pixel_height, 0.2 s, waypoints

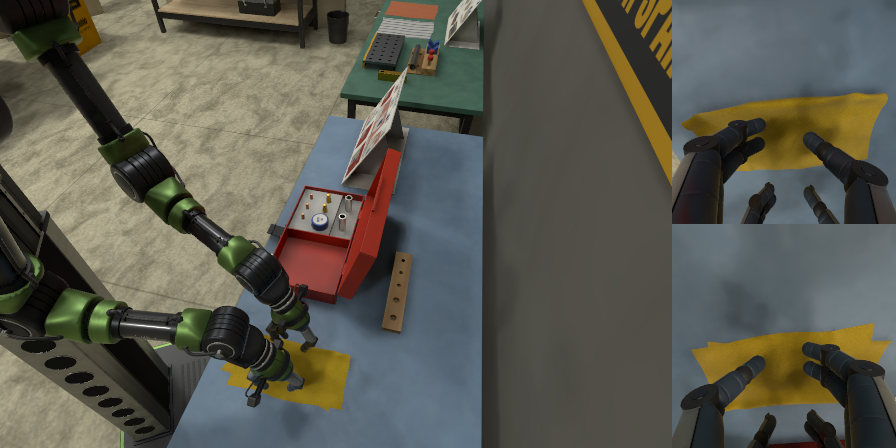R -131 885 328, 1 100 5, -97 0 26, 40, tips 0 -29 145, 12 28 146, -12 28 147. L -105 884 425, -3 100 -9, 91 -1 -41, 40, tips 0 29 145, 12 -28 147, -12 -28 147. Base. Camera 947, 0 74 68, 100 0 0

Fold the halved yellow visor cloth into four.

R264380055499500500495t500502500i500498500m500498500 L292341062t500500500i500500500m500500500 B500500500
